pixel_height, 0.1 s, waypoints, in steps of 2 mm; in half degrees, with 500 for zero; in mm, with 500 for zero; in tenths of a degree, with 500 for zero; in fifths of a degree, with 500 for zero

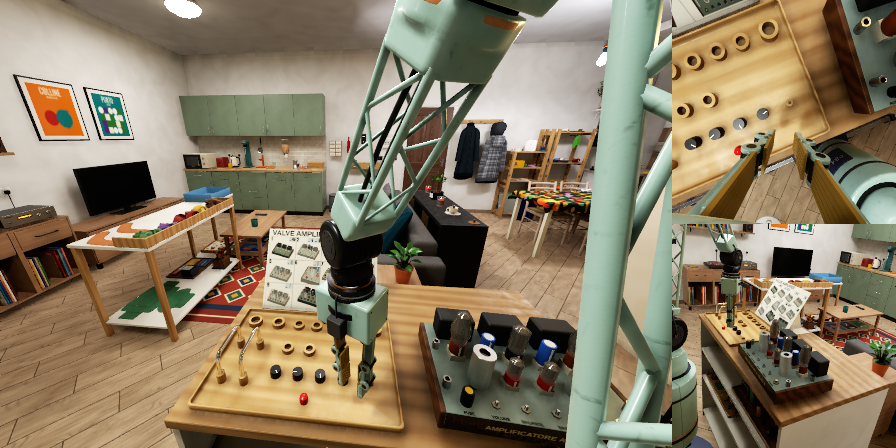R 39 507 384, 4 100 0, 80 -3 -59, 36. Base. Head -17 20. Camera 1485, 0 34 94, 100 0 0

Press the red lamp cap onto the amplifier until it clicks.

R303382474498442505500 B500500501 E503500
